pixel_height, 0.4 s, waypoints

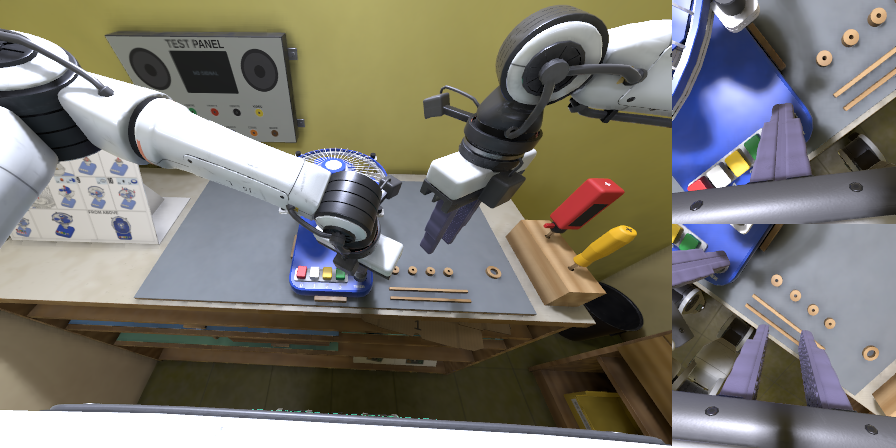R 176 310 232, 0 100 0, 89 0 46, 33. L 56 416 240, 16 95 27, 85 0 -53, 0. Camera 488, 0 76 65, 100 0 0

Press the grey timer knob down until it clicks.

R437239177 L360271049500500500500
